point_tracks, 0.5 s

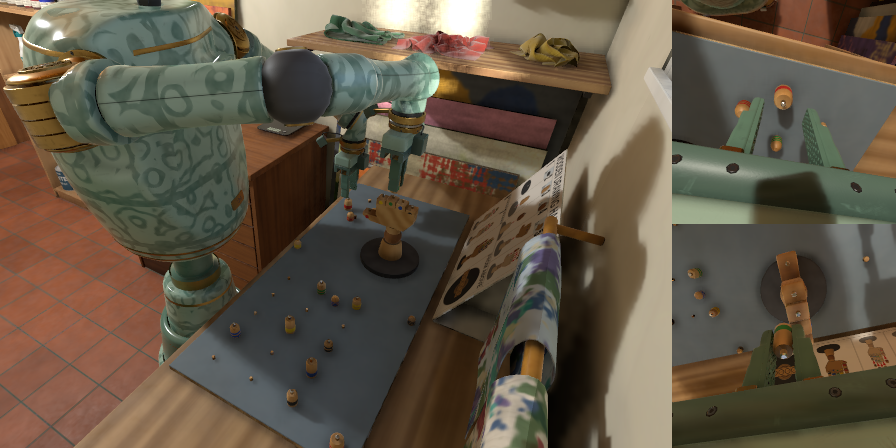R 126 -87 800, -5 81 58, 48 -49 73, 18. L 38 -98 1075, -4 81 58, 48 -49 73, 42. Base. Camera 617, 4 -82 -58
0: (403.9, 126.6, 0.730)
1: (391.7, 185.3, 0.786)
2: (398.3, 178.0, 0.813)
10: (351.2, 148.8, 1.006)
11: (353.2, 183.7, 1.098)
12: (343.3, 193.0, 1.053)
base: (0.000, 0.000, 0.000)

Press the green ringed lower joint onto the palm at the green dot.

0: (405.7, 121.3, 0.743)
1: (395.6, 177.9, 0.805)
2: (399.1, 173.8, 0.821)
10: (351.2, 148.8, 1.006)
11: (353.1, 183.7, 1.097)
12: (343.3, 193.0, 1.052)
